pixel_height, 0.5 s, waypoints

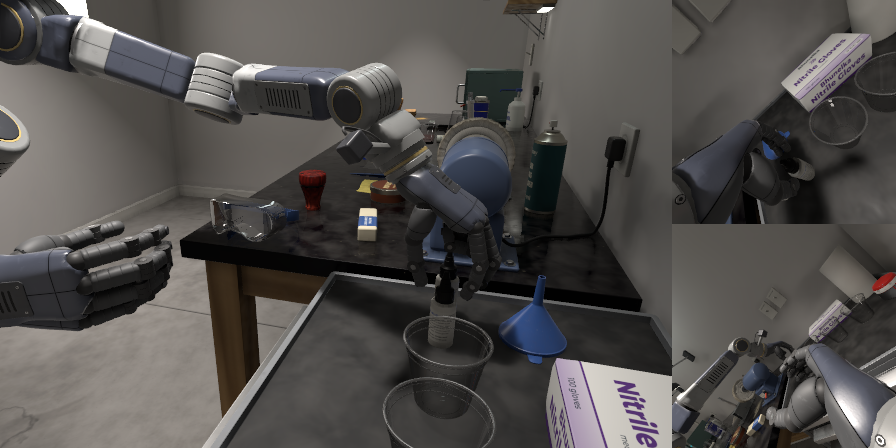R -204 173 432, 50 -6 86, 86 -5 -50, 54, tips 15 12 124, 21 81 125, 4 81 125, -12 82 122, -28 84 109. L 130 256 491, 0 100 0, -91 0 41, 40, tips 15 -19 124, 23 -74 126, 7 -75 125, -10 -40 66, -21 -39 60. Camera 342, 0 35 94, 100 0 0

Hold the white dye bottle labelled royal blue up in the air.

R132233169500500500501t500499500i500500500m500500500r500500500l500501500 L443289074500500500498t500497500i500503500m500502500r500500500l500500500
